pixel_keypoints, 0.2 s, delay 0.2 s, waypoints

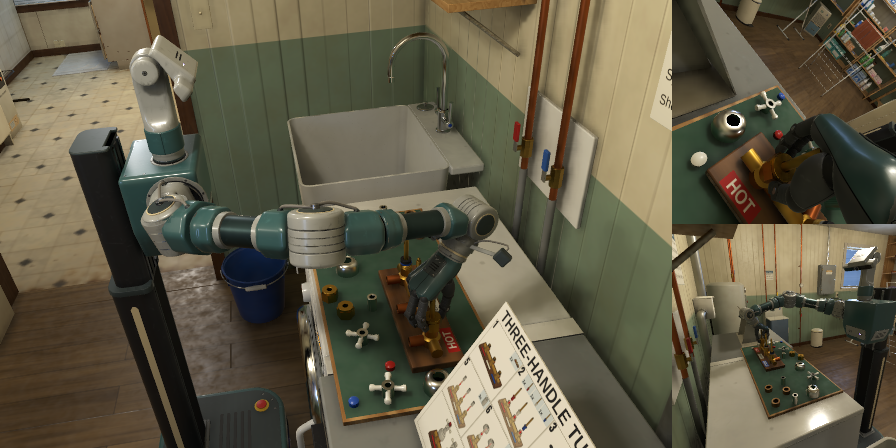R 191 190 1151, 6 83 55, -86 33 -40, 32, tips 13 23 124, 23 69 125, 6 71 125, -10 41 57, -22 41 51. Base. Camera 903, -6 -83 -55

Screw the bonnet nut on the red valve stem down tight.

R596571499605633501583650498t501499500i500502500m500502500r499500500l501498501 B500499500
